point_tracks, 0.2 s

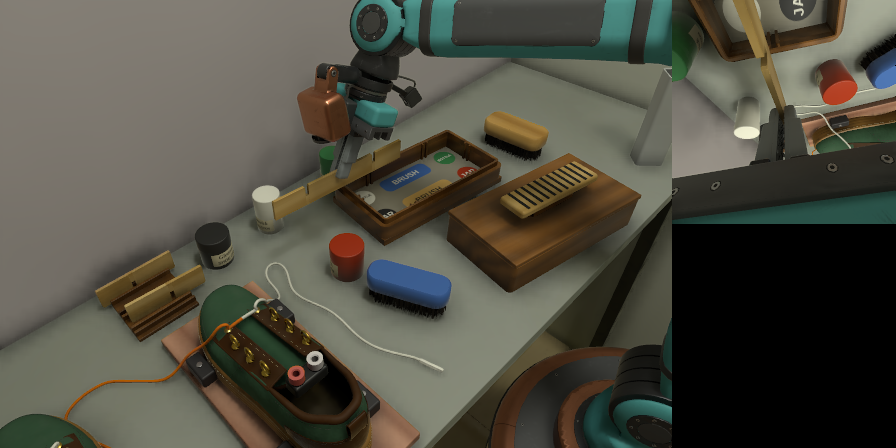R 7 -87 850, -29 86 43, 62 51 -60, 4. Camera 629, -4 -74 -67
0: (363.3, 95.0, 0.799)
1: (335.0, 164.4, 0.857)
2: (344.4, 171.2, 0.843)

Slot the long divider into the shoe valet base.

0: (410.2, 79.3, 0.841)
1: (381.1, 146.8, 0.900)
2: (388.9, 152.0, 0.887)
